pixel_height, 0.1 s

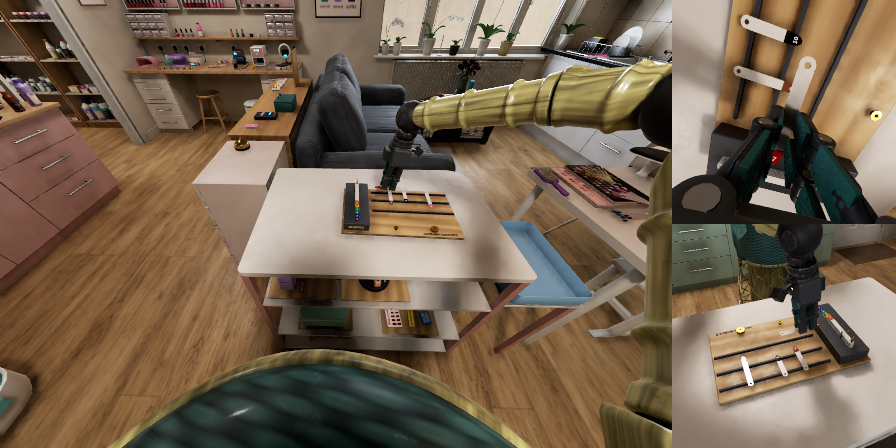R 190 467 679, -12 99 0, -4 -1 -100, 13. Camera 577, 0 70 71, 100 0 0

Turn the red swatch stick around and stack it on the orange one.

R380182113500446500494
